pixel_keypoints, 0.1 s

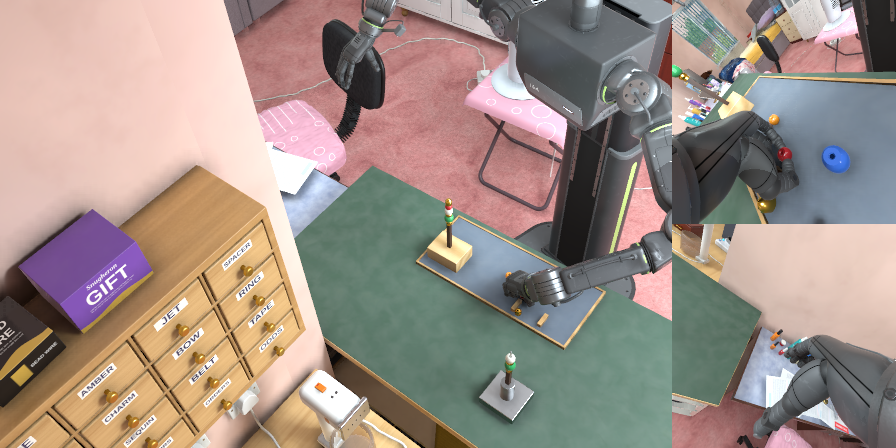R 66 -383 1791, 14 64 76, -83 49 -26, 81, tips 13 -10 103, 18 89 104, 3 90 105, -11 90 102, -24 88 86. L 448 177 1657, 14 64 75, 46 63 -63, 5, tips 15 -26 90, 15 -50 91, 6 -37 54, -8 -35 48, -18 -34 44. Base. Camera 1433, -14 -64 -76

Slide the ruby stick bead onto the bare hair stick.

R519222500 L688560494686608496681600493t500496498i501503499m500500500r500500500l500500500 B500500500
